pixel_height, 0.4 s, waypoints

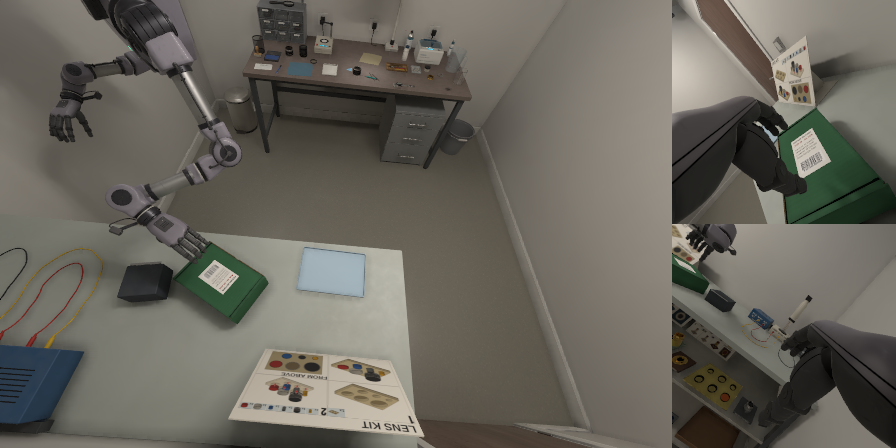R -1008 763 834, 3 87 -50, 6 -50 -86, 92, tips 15 -7 124, 25 100 126, 5 100 125, -16 100 122, -39 98 105. L -417 750 321, 26 95 -15, -82 30 49, 75, tips 16 -2 125, 25 -92 125, 5 -92 125, -15 -92 122, -37 -91 108. Base. Camera 938, 6 86 51, 100 -7 0

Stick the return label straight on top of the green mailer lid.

R079135174500500500499t500500500i500501500m500500500r500500500l499501500 L183249208490500482501t500500500i500500500m500500500r500501500l500500500 B500500500
